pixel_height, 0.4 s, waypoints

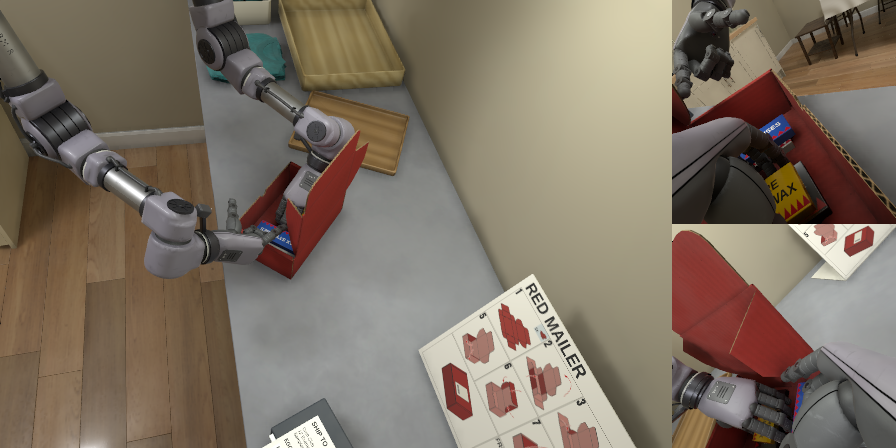R -58 847 623, 19 33 93, 89 34 -31, 72, tips 15 -12 123, 26 105 125, 5 44 74, -11 40 66, -27 37 60. L 15 969 741, -9 100 3, 48 2 88, 68, tips 18 -5 124, 24 -86 126, 5 -88 124, -14 -88 122, -37 -88 109. Base. Camera 986, 10 80 59, 99 -12 0

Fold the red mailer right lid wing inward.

R244230140497488505499t500500500i501503499m500500500r500500500l500500500 L289212006500500501498t497498501i500500500m500501501r500500500l500500500 B500500500
